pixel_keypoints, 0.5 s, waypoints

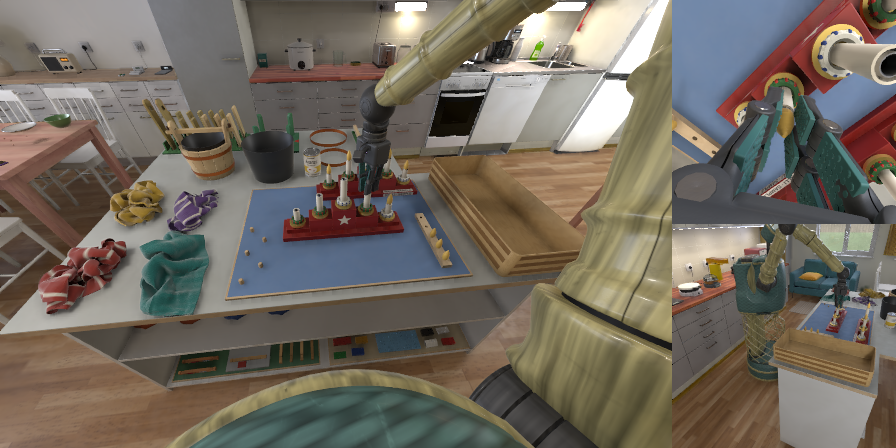R 99 -117 729, 0 73 68, -59 -55 59, 14. Base. Head -20 43. Camera 592, 0 -73 -68

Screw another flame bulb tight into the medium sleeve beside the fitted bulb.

R536386500530444502533438497 B500500500
